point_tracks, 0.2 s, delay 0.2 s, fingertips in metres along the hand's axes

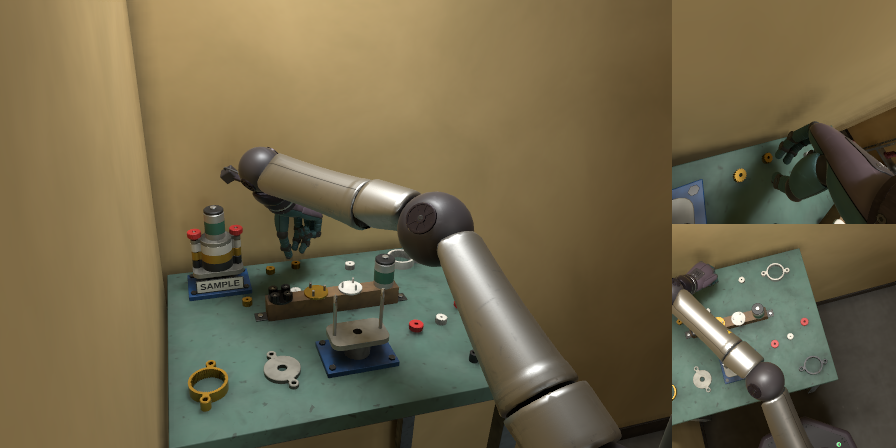R -86 51 1111, -2 91 42, 53 -35 78, 18, tips 15 30 124, 24 63 125, 6 64 125, -10 40 66, -21 39 59. Base. Camera 585, 2 -90 -43
0: (292.3, 193.4, 1.060)
1: (287.4, 251.5, 1.096)
2: (298.3, 244.4, 1.126)
3 thumb: (0.015, 0.030, 0.124)
4 index: (0.024, 0.063, 0.125)
5 middle: (0.006, 0.064, 0.125)
6 ring: (-0.010, 0.040, 0.066)
7 little: (-0.021, 0.039, 0.059)
base: (0.000, 0.000, 0.000)

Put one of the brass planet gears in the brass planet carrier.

0: (294.3, 197.2, 1.087)
1: (289.2, 253.7, 1.124)
2: (300.3, 246.6, 1.153)
